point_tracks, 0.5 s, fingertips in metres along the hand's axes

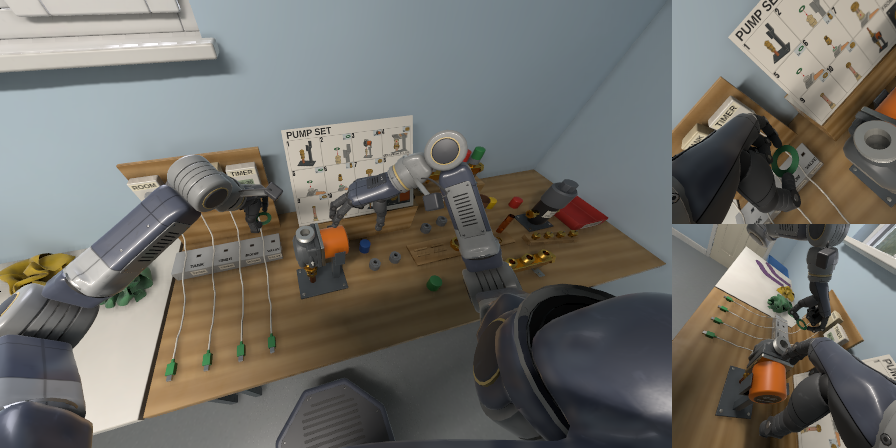R 50 -1 531, -14 65 75, -99 -13 -8, 90, tips 15 -5 124, 23 99 126, 6 100 125, -10 40 66, -21 39 60. L -190 -11 581, 1 66 75, -4 75 -66, 23, tips 16 -20 106, 17 -73 108, 6 -44 67, -10 -41 59, -22 -40 54. Base. Head -14 49. Camera 708, 0 -66 -75
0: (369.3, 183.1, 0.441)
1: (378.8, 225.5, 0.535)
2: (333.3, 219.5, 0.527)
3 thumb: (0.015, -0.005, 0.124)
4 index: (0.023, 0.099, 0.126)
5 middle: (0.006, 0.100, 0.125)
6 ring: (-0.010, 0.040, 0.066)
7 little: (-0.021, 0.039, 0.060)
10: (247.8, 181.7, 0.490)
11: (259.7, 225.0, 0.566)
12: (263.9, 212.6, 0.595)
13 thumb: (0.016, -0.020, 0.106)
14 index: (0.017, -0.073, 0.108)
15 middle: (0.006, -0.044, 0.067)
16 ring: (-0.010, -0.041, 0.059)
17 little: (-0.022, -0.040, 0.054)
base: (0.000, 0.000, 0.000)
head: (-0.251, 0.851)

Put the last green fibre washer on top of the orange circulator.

0: (369.7, 183.1, 0.441)
1: (379.1, 225.5, 0.536)
2: (333.6, 219.4, 0.527)
3 thumb: (0.015, -0.006, 0.124)
10: (273.4, 186.3, 0.459)
11: (282.1, 231.0, 0.536)
12: (285.2, 218.7, 0.562)
13 thumb: (0.017, -0.022, 0.105)
14 index: (0.017, -0.071, 0.107)
16 ring: (-0.010, -0.042, 0.059)
17 little: (-0.022, -0.040, 0.053)
